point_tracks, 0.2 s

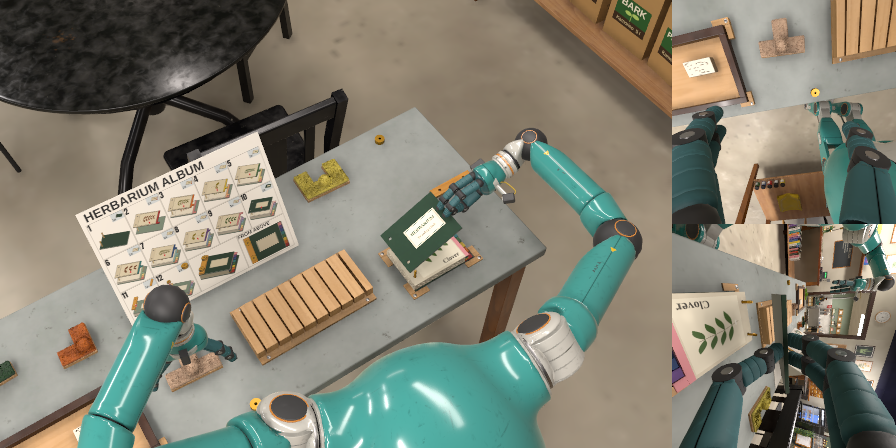R 242 -31 1777, -79 61 -1, -28 -39 -88, 0, tips 0 -7 145, 12 9 147, -12 8 147. L -264 264 1489, 2 56 83, 95 -27 16, 126, tips 0 75 145, 12 -74 147, -12 -74 147. Base. Camera 1620, -3 -55 -83
0: (488.8, 175.3, 1.779)
1: (446.4, 210.7, 1.786)
2: (444.9, 207.0, 1.769)
3: (0.000, -0.007, 0.145)
4: (0.012, 0.009, 0.147)
5: (-0.012, 0.008, 0.147)
10: (179.1, 337.8, 1.390)
11: (229.4, 355.0, 1.501)
12: (151.6, 379.1, 1.477)
13: (0.000, 0.075, 0.145)
14: (0.012, -0.074, 0.147)
15: (-0.012, -0.074, 0.147)
base: (0.000, 0.000, 0.000)

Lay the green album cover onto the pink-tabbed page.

0: (495.9, 184.1, 1.820)
1: (453.3, 215.9, 1.811)
2: (452.9, 211.5, 1.794)
3: (0.000, 0.012, 0.134)
4: (0.012, -0.008, 0.139)
5: (-0.012, -0.008, 0.139)
10: (179.1, 337.8, 1.390)
11: (229.4, 355.0, 1.501)
12: (151.5, 379.1, 1.477)
